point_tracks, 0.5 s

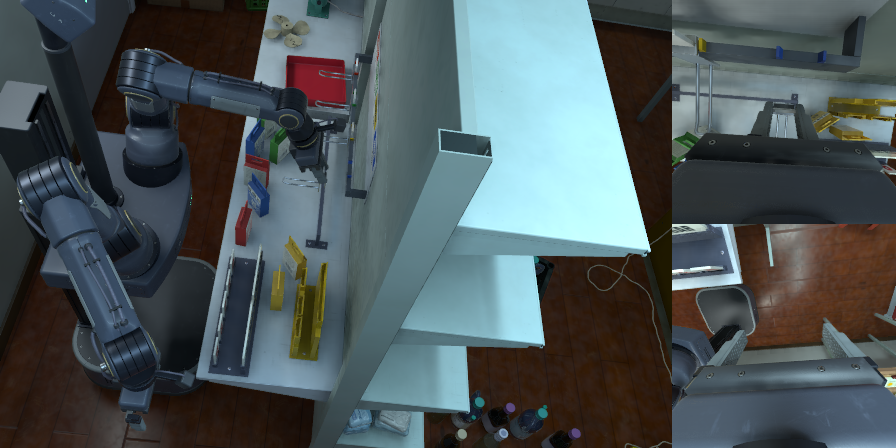R -367 332 1184, -13 54 83, -7 83 -55, 110. L -32 -126 1482, 29 54 79, -7 83 -55, 31. Base. Camera 1436, 13 -54 -83
0: (137.9, 373.6, 1.084)
1: (153.8, 362.0, 1.219)
2: (138.1, 428.1, 1.148)
10: (305.6, 139.0, 1.387)
11: (320.8, 179.6, 1.468)
12: (322.5, 163.1, 1.496)
base: (0.000, 0.000, 0.000)

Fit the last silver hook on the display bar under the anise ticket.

0: (138.1, 373.6, 1.084)
1: (154.1, 362.0, 1.220)
2: (138.4, 428.2, 1.148)
10: (332.7, 119.7, 1.314)
11: (346.0, 162.9, 1.397)
12: (347.2, 147.5, 1.422)
